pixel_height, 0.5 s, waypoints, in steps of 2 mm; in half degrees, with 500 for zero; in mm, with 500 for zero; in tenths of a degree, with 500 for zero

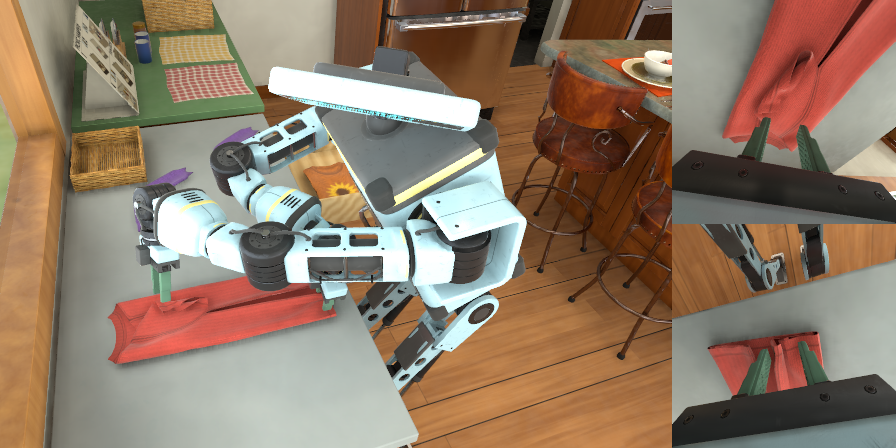R 22 912 790, -7 98 20, 32 21 -92, 39. L -336 863 745, -1 93 -37, 59 -29 -75, 37. Base. Camera 1741, 4 65 76, 100 -5 0

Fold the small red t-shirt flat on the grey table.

R319289412501500500499 L163297441514474502500 B500500500
